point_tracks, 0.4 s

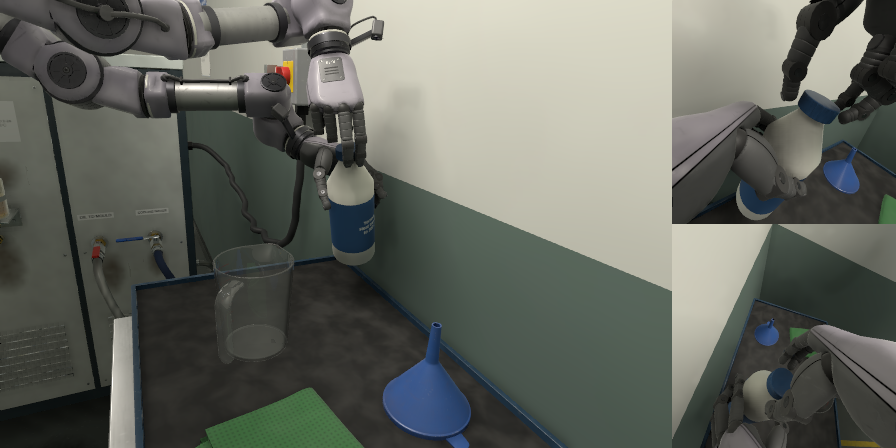R 23 -119 666, 8 81 59, 11 58 -81, 55, tips 15 11 124, 24 82 126, 5 82 125, -11 40 66, -27 38 59. L 25 -43 720, 21 89 -41, -98 16 -13, 74, tips 16 -6 125, 25 -99 127, 5 -90 126, -15 -90 122, -37 -92 108. Camera 1371, 4 -94 -33
0: (344.4, 69.1, 0.596)
1: (346.5, 137.1, 0.697)
2: (353.1, 157.9, 0.636)
3: (0.015, 0.011, 0.124)
4: (0.024, 0.082, 0.126)
5: (0.005, 0.082, 0.125)
6: (-0.011, 0.040, 0.066)
7: (-0.027, 0.038, 0.059)
10: (335.2, 140.3, 0.769)
11: (322.7, 202.0, 0.713)
12: (376.4, 193.4, 0.726)
13: (0.016, -0.006, 0.125)
14: (0.025, -0.099, 0.127)
15: (0.005, -0.090, 0.126)
16: (-0.015, -0.090, 0.122)
17: (-0.037, -0.092, 0.108)

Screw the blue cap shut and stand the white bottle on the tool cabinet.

0: (344.3, 51.1, 0.582)
1: (346.4, 122.8, 0.684)
2: (353.4, 143.3, 0.621)
3: (0.015, 0.010, 0.124)
4: (0.023, 0.083, 0.126)
5: (0.005, 0.083, 0.125)
6: (-0.012, 0.040, 0.065)
10: (335.7, 139.2, 0.769)
11: (327.7, 200.2, 0.715)
12: (372.5, 192.9, 0.725)
13: (0.021, -0.056, 0.112)
14: (0.027, -0.082, 0.129)
15: (0.002, -0.076, 0.124)
16: (-0.016, -0.087, 0.122)
17: (-0.038, -0.092, 0.108)
